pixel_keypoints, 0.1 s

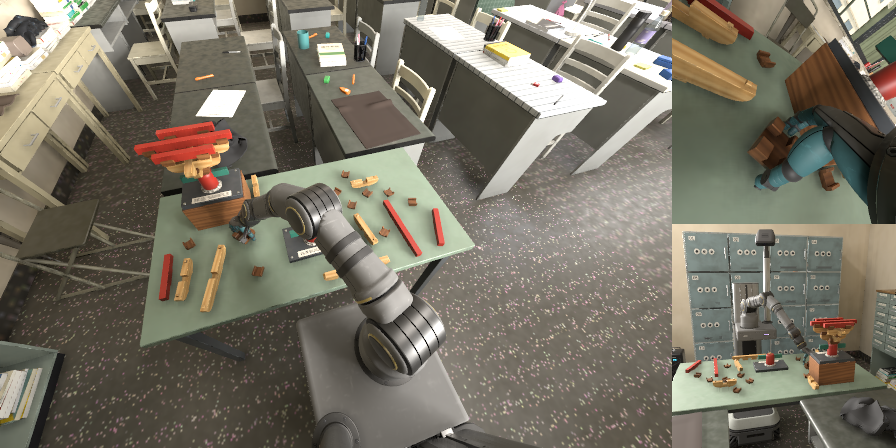R -333 37 881, 0 58 82, -89 -37 26, 72, tips 13 -3 104, 18 82 105, 3 82 105. Base. Head -17 55. Camera 766, 0 -58 -82

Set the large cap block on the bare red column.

R397484500417520502399507499t501507500i500494500m500494500 B500500500
